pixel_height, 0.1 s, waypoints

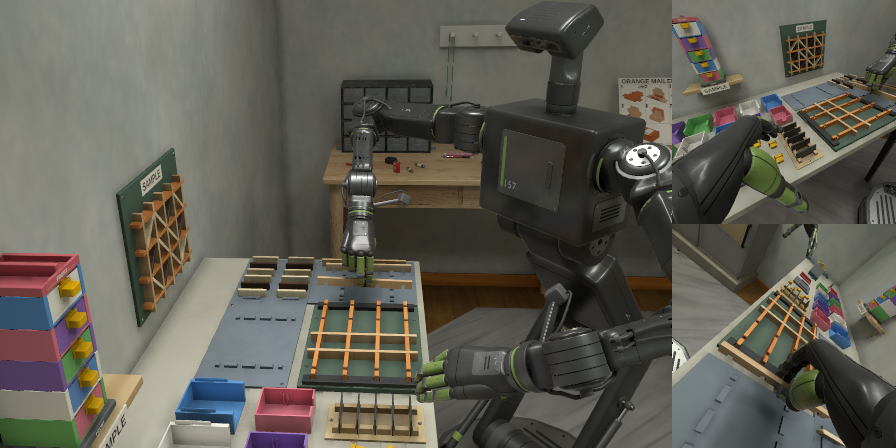R 55 670 1273, -2 100 -5, -8 -5 -100, 3, tips 15 38 124, 23 55 125, 6 55 125, -9 35 63, -21 40 54. L 180 586 767, -3 85 53, 97 16 -20, 96, tips 15 12 123, 21 -106 124, 4 -106 125, -13 -107 122, -28 -104 102. Base. Camera 731, -1 38 92, 100 2 0

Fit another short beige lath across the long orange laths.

R365294062499500499497t502520492i498489496m500490495r500501499l500500500 L462384146500500500500 B500500501
